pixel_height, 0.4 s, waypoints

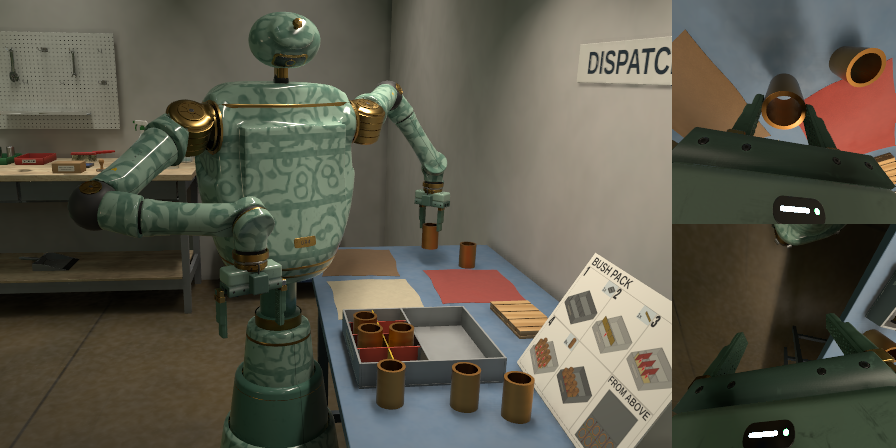R -158 478 1088, 0 100 0, 84 0 54, 110. L 330 499 1975, 0 100 0, 77 0 -63, 55. Base. Camera 634, 0 24 97, 100 -1 0

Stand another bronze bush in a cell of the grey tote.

R251324156500500500500 L433214179500500500490 B500500500
